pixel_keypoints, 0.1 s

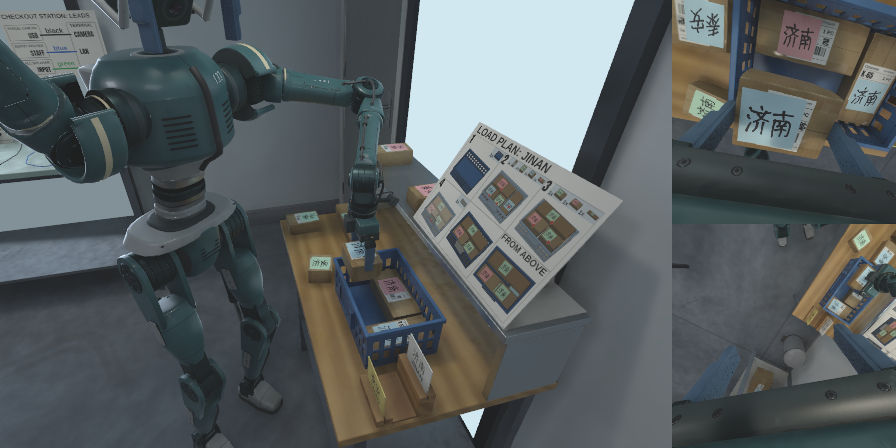R -164 -221 443, 0 84 54, 51 -46 72, 110. L 66 72 972, 1 83 55, 25 53 -81, 103. Base. Camera 775, 0 -84 -54

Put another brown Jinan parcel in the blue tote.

R336088500 L526487508531566514518527502
